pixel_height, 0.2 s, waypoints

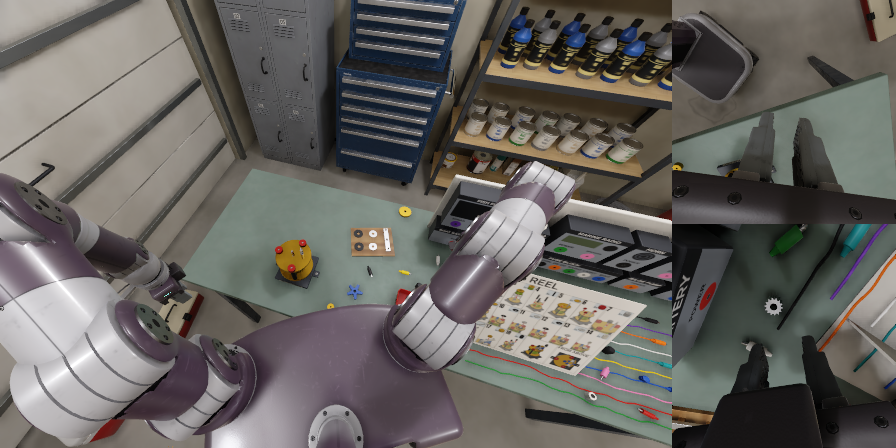R 444 823 387, -1 100 0, 42 1 -91, 35. L -411 669 211, -1 100 0, -67 -1 74, 22. Base. Camera 910, 0 84 54, 100 0 0

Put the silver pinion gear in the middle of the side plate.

R461256053500501498500 L181292241500499500500 B500500500
